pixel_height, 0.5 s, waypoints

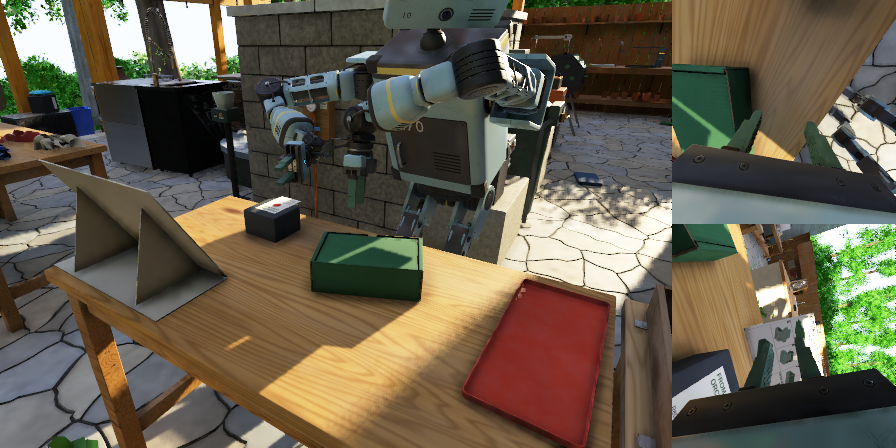R -152 327 1032, -34 10 -94, -4 -99 -9, 30. L 49 389 999, -7 98 -19, 35 20 91, 60. Base. Camera 511, 0 42 91, 100 1 0

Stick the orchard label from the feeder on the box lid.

R280175183500500500500 L355200121500500500500 B438490415
